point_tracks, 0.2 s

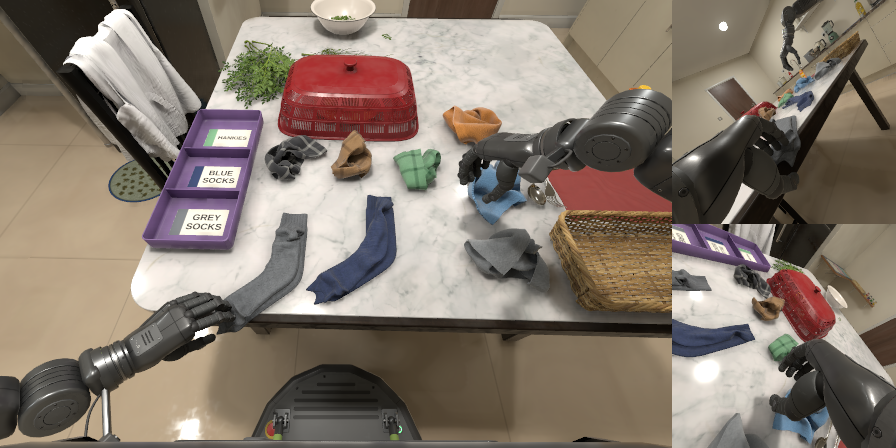R 262 -68 547, 0 55 83, -50 -72 48, 36, tips 15 21 124, 21 73 125, 4 72 125, -12 73 121, -28 75 110. L -218 191 546, 43 16 89, -63 76 17, 44, tips 15 -18 124, 21 -77 125, 4 -78 125, -13 -75 122, -28 -77 109. Base. Head 0 52. Camera 561, 0 -55 -84
0: (508.3, 134.5, 0.446)
1: (487.9, 196.7, 0.533)
2: (465.7, 176.6, 0.560)
3: (0.015, 0.021, 0.124)
4: (0.021, 0.073, 0.125)
5: (0.004, 0.072, 0.125)
6: (-0.012, 0.073, 0.121)
7: (-0.028, 0.075, 0.110)
10: (153.8, 338.9, 0.439)
11: (207.2, 338.6, 0.551)
12: (226.9, 314.3, 0.540)
13: (0.015, -0.018, 0.124)
14: (0.021, -0.077, 0.125)
15: (0.004, -0.078, 0.125)
16: (-0.013, -0.075, 0.122)
17: (-0.028, -0.077, 0.109)
base: (0.000, 0.000, 0.000)
head: (0.001, 0.906)

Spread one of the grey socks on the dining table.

0: (508.4, 134.5, 0.446)
1: (487.9, 196.7, 0.533)
2: (465.8, 176.6, 0.560)
7: (-0.027, 0.075, 0.110)
10: (155.2, 337.8, 0.439)
11: (209.2, 336.6, 0.551)
12: (226.9, 314.8, 0.542)
13: (0.015, -0.023, 0.124)
14: (0.021, -0.073, 0.125)
15: (0.004, -0.075, 0.125)
16: (-0.013, -0.073, 0.122)
17: (-0.028, -0.075, 0.109)
head: (-0.001, 0.904)
